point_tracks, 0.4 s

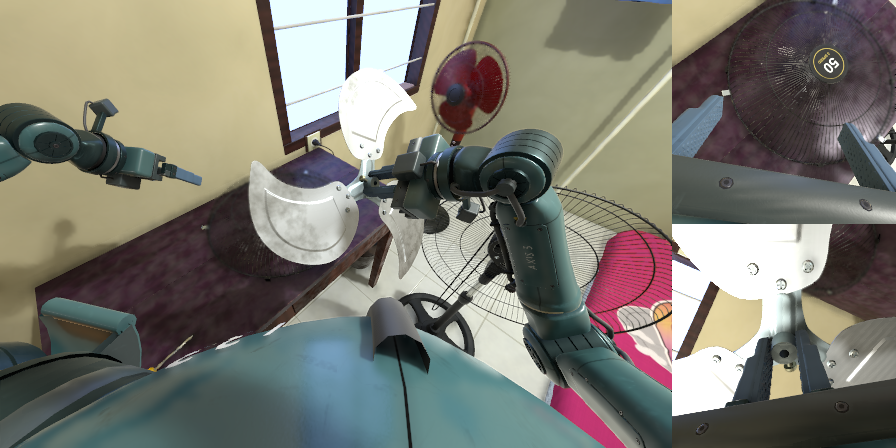R 68 -72 407, -60 -6 80, -32 93 -17, 23. L -367 -104 509, 15 8 99, 98 12 -15, 110. Base. Head 11 49. Camera 1393, 0 -66 -75
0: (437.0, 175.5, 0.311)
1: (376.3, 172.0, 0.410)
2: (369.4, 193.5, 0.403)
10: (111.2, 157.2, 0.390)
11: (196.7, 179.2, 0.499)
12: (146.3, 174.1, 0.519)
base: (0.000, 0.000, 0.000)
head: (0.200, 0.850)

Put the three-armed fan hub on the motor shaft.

0: (437.5, 175.3, 0.310)
1: (375.8, 174.2, 0.409)
2: (370.5, 190.8, 0.403)
10: (111.1, 157.2, 0.390)
11: (196.7, 179.2, 0.499)
12: (146.3, 174.0, 0.518)
base: (-0.001, -0.001, -0.012)
head: (0.201, 0.847)
